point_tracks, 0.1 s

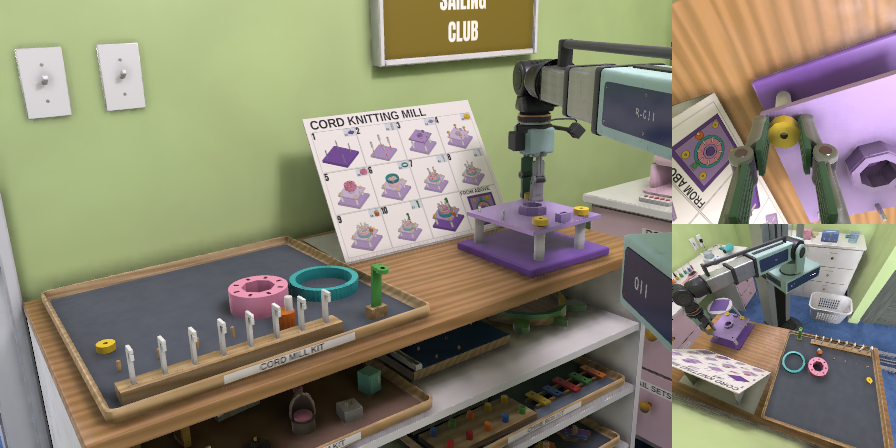R 396 -64 1303, 5 96 28, 22 26 -94, 24. Base. Camera 421, -5 -96 -28
0: (532.6, 132.5, 1.269)
1: (525.1, 189.3, 1.324)
2: (536.2, 194.0, 1.282)
base: (0.000, 0.000, 0.000)

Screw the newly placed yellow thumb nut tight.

0: (532.6, 132.3, 1.269)
1: (523.8, 188.4, 1.329)
2: (537.6, 194.5, 1.276)
